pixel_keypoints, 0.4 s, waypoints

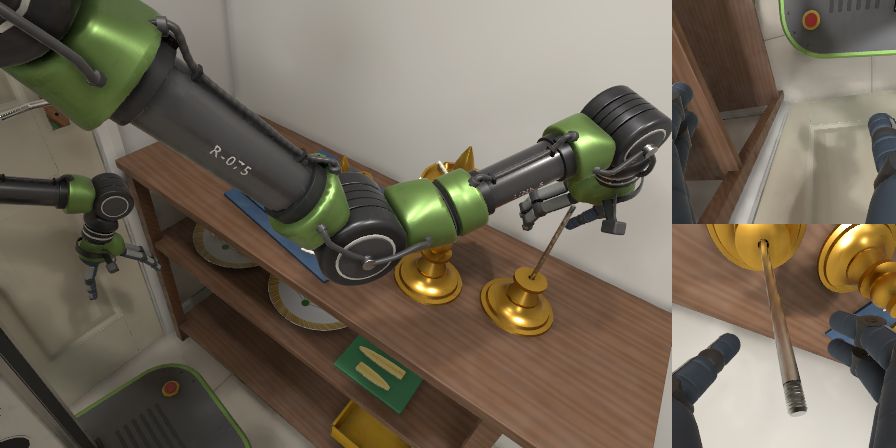R 361 -6 710, -22 46 86, -98 -10 -19, 67, tips 0 -43 146, 12 41 146, -12 41 146. L -494 127 988, 7 67 73, -83 45 -33, 126, tips 0 75 145, 12 -74 147, -12 -74 147. Base. Camera 1466, 7 -74 -67

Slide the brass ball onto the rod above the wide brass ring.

R694342680675419644635410636t500500500i500500500m500500500 L265531500258603500320557500 B500500500
